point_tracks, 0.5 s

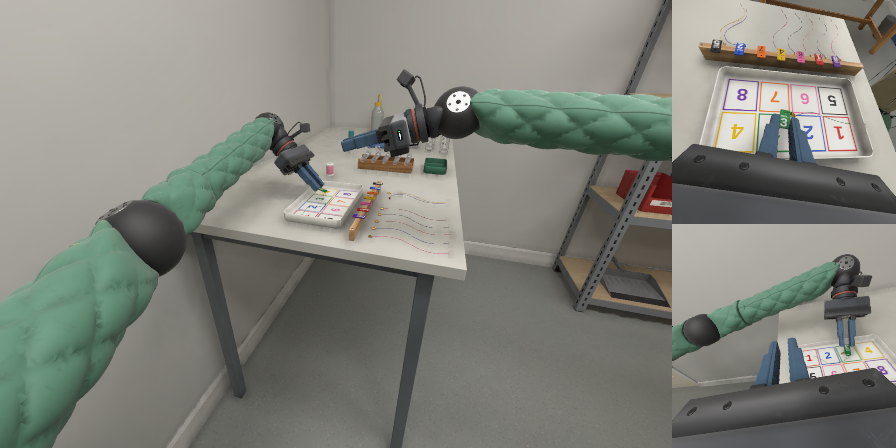R 26 -162 603, -92 17 34, 23 -45 86, 13. L -52 -110 834, 66 75 0, -47 41 -78, 14. Camera 342, 0 -88 -47
0: (407.5, 126.4, 0.562)
1: (346.4, 144.9, 0.589)
2: (349.6, 141.3, 0.617)
10: (288.2, 151.7, 0.833)
11: (313.1, 185.8, 0.821)
12: (319.4, 182.0, 0.847)

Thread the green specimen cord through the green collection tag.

0: (407.4, 126.4, 0.561)
1: (346.3, 144.9, 0.589)
2: (349.5, 141.3, 0.617)
10: (293.7, 153.5, 0.836)
11: (313.9, 191.5, 0.839)
12: (319.3, 188.1, 0.863)
